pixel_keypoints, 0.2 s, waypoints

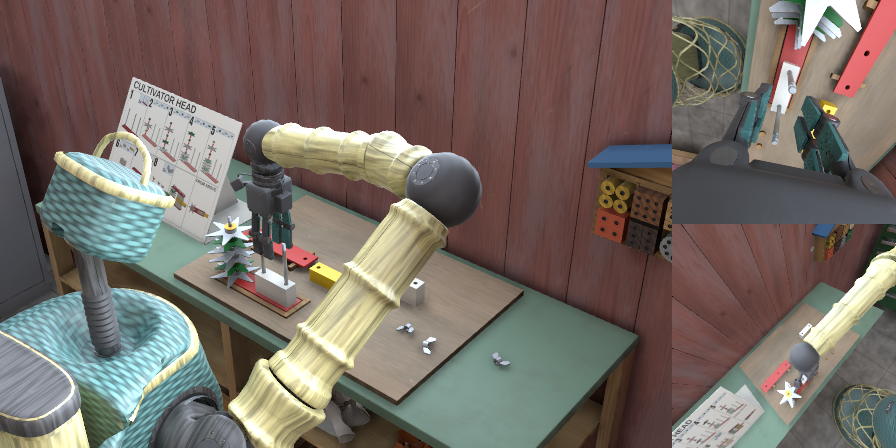R -130 39 1868, 2 85 52, 67 -40 63, 42. Camera 1194, -3 -84 -54

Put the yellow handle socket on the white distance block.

R438418488429505487453485490
